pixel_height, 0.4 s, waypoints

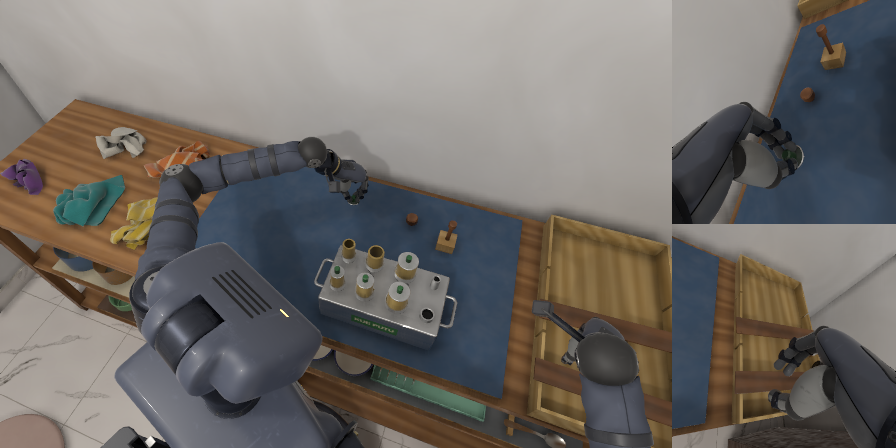R 439 761 256, 0 100 0, 77 0 64, 25, tips 14 27 124, 24 67 125, 7 66 125, -10 41 66, -22 39 59. L 40 869 730, 0 100 1, -93 1 -36, 5, tips 15 -37 124, 24 -57 125, 6 -56 125, -10 -41 58, -21 -41 52. Base. Camera 1029, -1 81 59, 100 1 0

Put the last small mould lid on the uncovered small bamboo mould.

R572350269500500500501t500500500i500500500r500500500l500500499 L351210212499513500495t501489496i499506498m500506498r500500500l500499499 B500500500
